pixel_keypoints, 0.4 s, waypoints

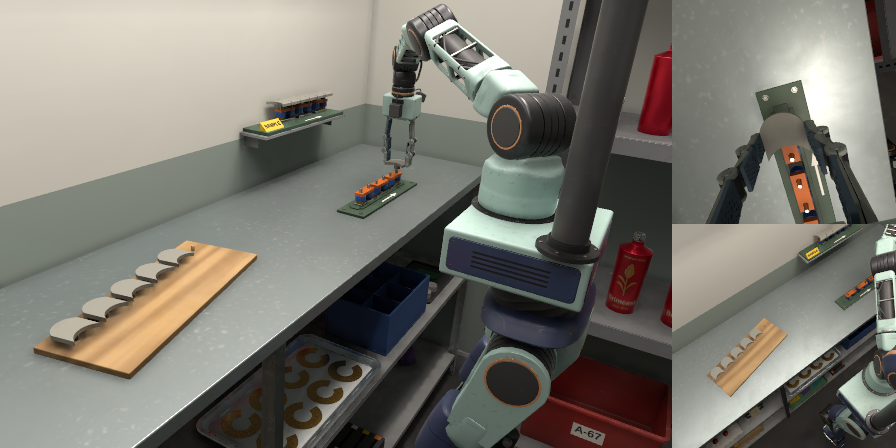R 181 -195 1643, -3 90 42, 86 24 -45, 55. Base. Camera 531, 6 -92 -38

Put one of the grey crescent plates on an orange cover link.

R564342502550400500570406503 B500500500
